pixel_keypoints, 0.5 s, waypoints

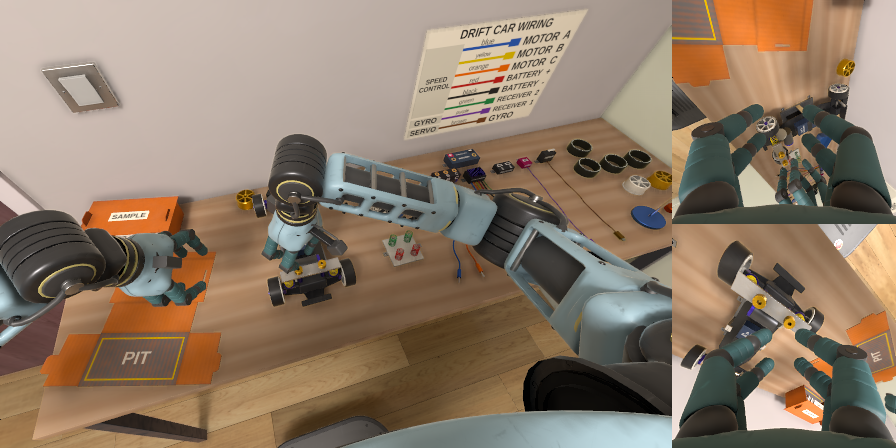R -77 50 569, -14 52 84, -57 65 -50, 23, tips 19 -20 131, 19 19 131, -19 19 131, -19 -19 131. L -242 74 514, 14 20 97, -4 -98 20, 40, tips 19 27 131, 19 -29 131, -19 -29 131, -19 29 131. Base. Head -17 53. Camera 656, 0 -60 -80

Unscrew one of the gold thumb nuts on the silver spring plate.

R453500524472539516446547541t500500500i500500500m500500500r500500500 L298557500355540499353590501t500499500i500503500m500502500r500498500
